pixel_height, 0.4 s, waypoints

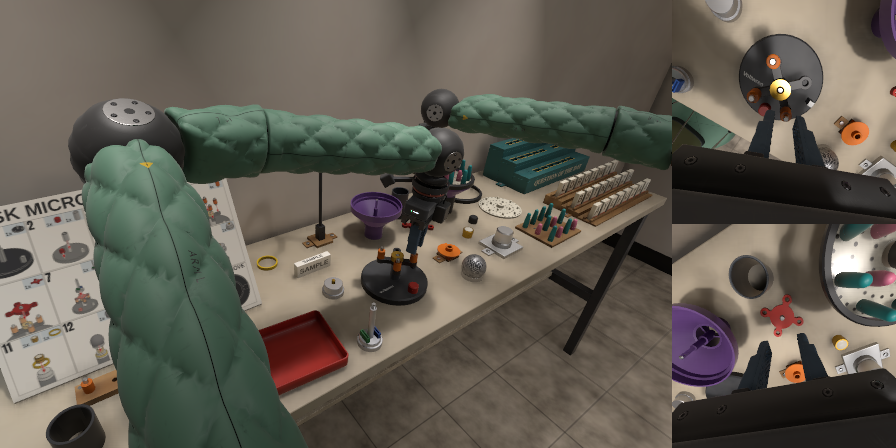R 252 464 919, 0 100 0, 93 0 37, 33. L 184 474 680, -6 100 3, 55 1 84, 24. Camera 587, 2 54 84, 100 -4 0

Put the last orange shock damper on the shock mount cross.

R425187124 L352253133499511499505
